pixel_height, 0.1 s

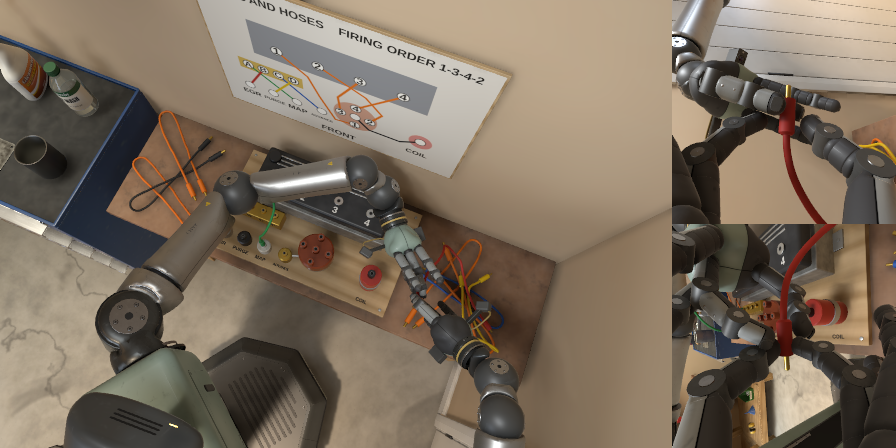R 176 1033 143, -46 58 68, 60 76 -24, 7, tips 0 -12 145, 23 78 145, 0 13 147, -23 77 145. L 178 1037 166, 32 10 -94, -5 99 9, 27, tips 0 23 145, 23 -100 131, 0 -21 147, -23 -101 131. Base. Camera 1309, 0 96 29, 100 0 0

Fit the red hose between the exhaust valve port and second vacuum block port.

R418301275500500500493t500511495i500501500m500482492r500499500 L418289272500500500499i500498498m500500500r500497497 B500500500
